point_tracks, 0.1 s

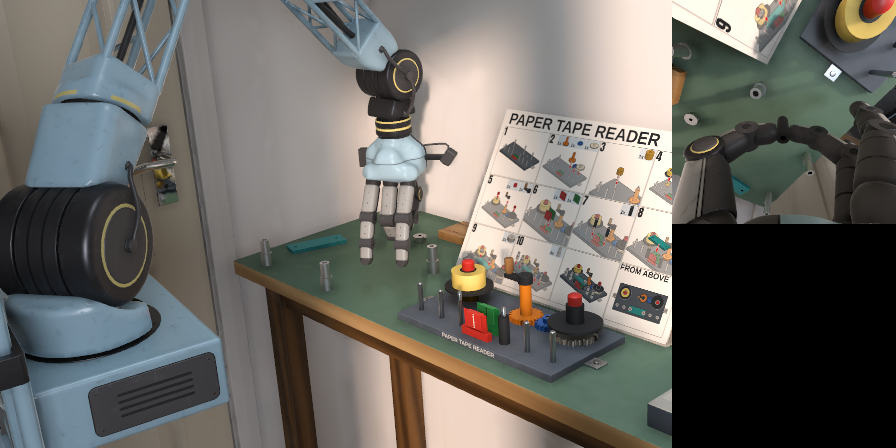R 114 17 1601, 10 94 33, -38 34 -86, 10, tips 0 -19 157, 30 94 176, 0 14 160, -30 96 176. Base. Camera 621, -9 -94 -32
0: (396.0, 165.6, 1.561)
1: (404.4, 229.8, 1.614)
2: (398.8, 236.0, 1.588)
3: (0.000, -0.019, 0.157)
4: (0.030, 0.094, 0.176)
5: (0.000, 0.014, 0.160)
6: (-0.030, 0.096, 0.176)
base: (0.000, 0.000, 0.000)

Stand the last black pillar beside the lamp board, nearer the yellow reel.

0: (407.5, 169.8, 1.509)
1: (415.5, 237.4, 1.555)
2: (410.6, 241.6, 1.539)
3: (0.000, -0.015, 0.155)
4: (0.030, 0.095, 0.176)
5: (0.000, 0.007, 0.156)
